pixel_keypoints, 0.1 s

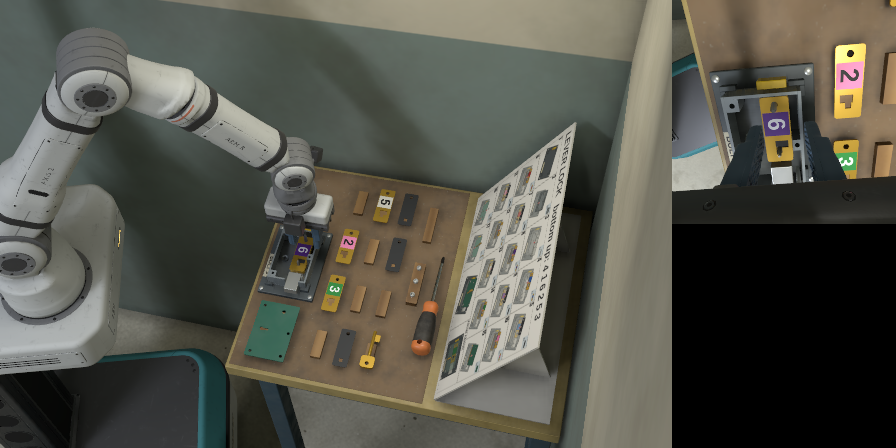R -55 27 1778, 8 56 83, 96 17 -20, 35. Base. Camera 1544, -8 -55 -83

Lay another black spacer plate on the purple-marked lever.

R482463498473516498502524498 B500500500
